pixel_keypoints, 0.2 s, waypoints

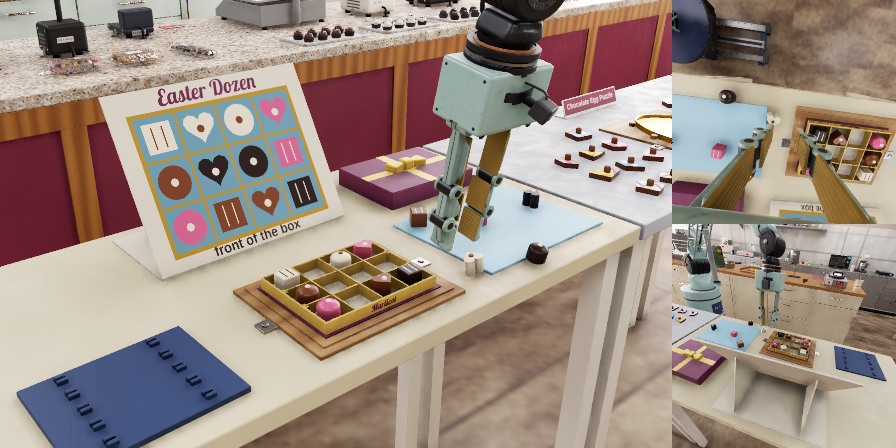R 169 3 992, -12 84 53, -78 25 -57, 42. Base. Camera 503, 0 -91 -42

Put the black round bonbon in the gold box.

R677384508669487510640505511 B500500500
